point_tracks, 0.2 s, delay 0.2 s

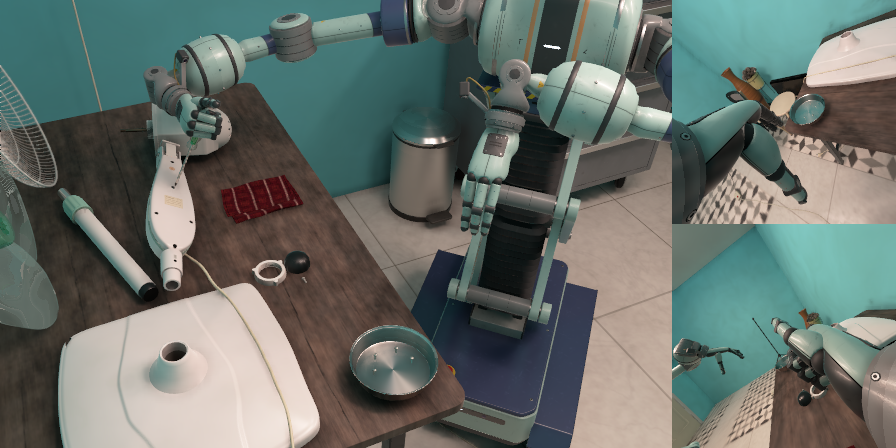R -201 -191 1408, 94 33 4, -13 46 -88, 0, tips 68 94 80, 22 39 61, 5 38 58, -12 34 51. L 243 -32 1222, 0 77 64, 37 -59 71, 96, tips 15 12 123, 21 -106 124, 4 -106 125, -13 -107 122. Camera 982, 0 -77 -64
0: (176.6, 106.1, 1.403)
1: (235.3, 124.9, 1.416)
2: (232.8, 128.4, 1.399)
3: (0.068, 0.094, 0.080)
4: (0.022, 0.039, 0.061)
5: (0.005, 0.038, 0.058)
6: (-0.012, 0.034, 0.051)
10: (484.9, 146.1, 1.145)
11: (483.3, 185.8, 1.263)
12: (467.6, 224.5, 1.180)
13: (0.015, 0.012, 0.123)
14: (0.021, -0.106, 0.124)
15: (0.004, -0.106, 0.125)
16: (-0.013, -0.107, 0.122)

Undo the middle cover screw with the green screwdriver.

0: (176.4, 105.8, 1.403)
1: (235.0, 124.8, 1.416)
2: (232.4, 128.3, 1.399)
3: (0.064, 0.096, 0.080)
4: (0.022, 0.044, 0.057)
5: (0.005, 0.043, 0.053)
6: (-0.013, 0.039, 0.047)
10: (485.1, 147.1, 1.146)
11: (483.5, 186.7, 1.264)
12: (467.9, 225.4, 1.181)
